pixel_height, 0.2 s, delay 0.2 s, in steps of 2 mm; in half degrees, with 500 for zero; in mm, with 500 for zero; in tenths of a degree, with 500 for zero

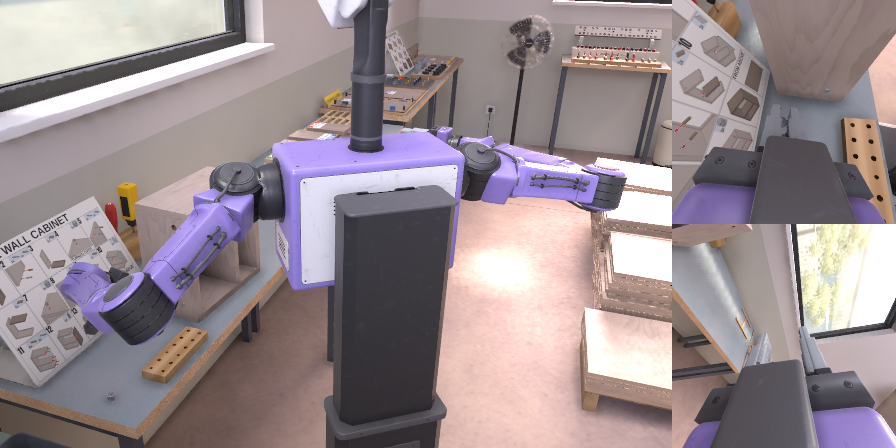R 196 474 1570, -89 1 46, -1 -100 0, 42. L -477 745 1209, 12 58 80, 91 26 -32, 13. Base. Camera 1663, 0 42 91, 100 -1 0

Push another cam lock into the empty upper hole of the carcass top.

R405140594 L142268489554542523487 B500500500
